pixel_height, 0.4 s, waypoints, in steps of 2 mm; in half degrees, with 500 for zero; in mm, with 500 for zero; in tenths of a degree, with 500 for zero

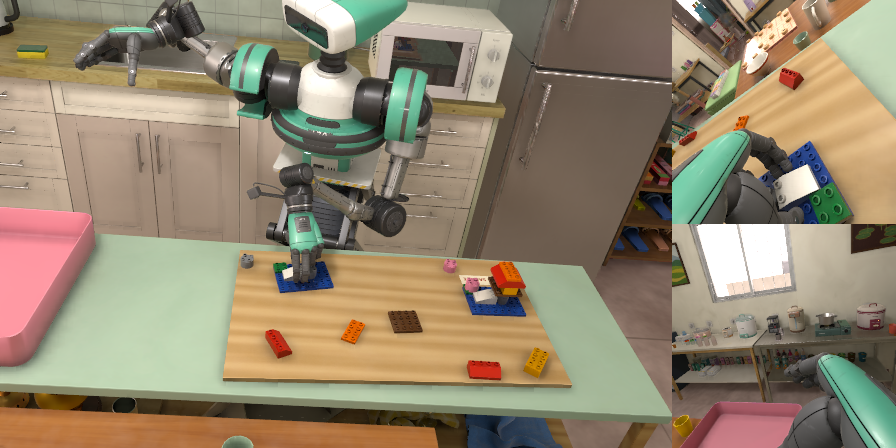R -451 451 1205, -27 63 -73, -96 -24 15, 96, tips 15 -12 123, 21 106 124, 4 106 125, -13 107 122, -28 104 102. L -11 840 1062, 3 100 1, -26 0 97, 39, tips 14 -19 124, 23 -74 125, 6 -73 125, -10 -42 57, -22 -41 51. Base. Camera 1677, 5 55 83, 100 -10 0

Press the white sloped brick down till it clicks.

R105070613 L296265425500500500504t500501500i500498500m500498500r500502508l502503506 B500500500
